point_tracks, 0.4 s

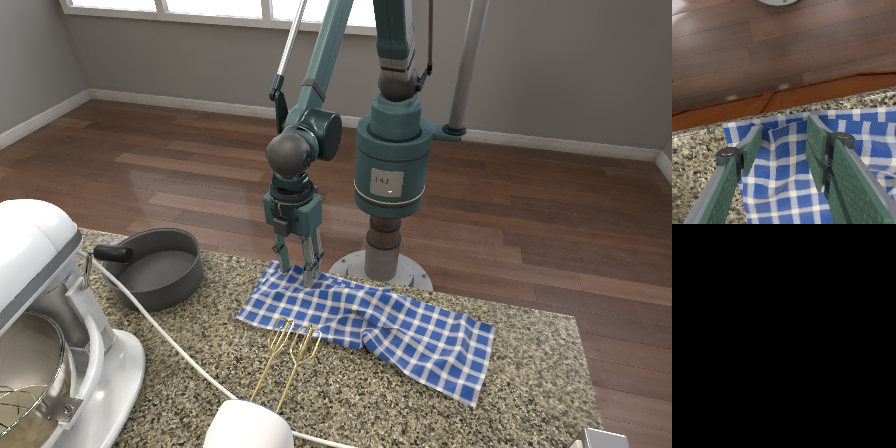R -91 104 975, 0 78 63, 89 29 -35, 62. Camera 723, 0 -77 -63
0: (293.7, 228.0, 0.899)
1: (282.1, 261.3, 0.989)
2: (311.7, 272.4, 0.961)

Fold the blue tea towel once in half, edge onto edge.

0: (291.1, 228.2, 0.904)
1: (276.0, 259.9, 0.998)
2: (313.3, 273.9, 0.962)
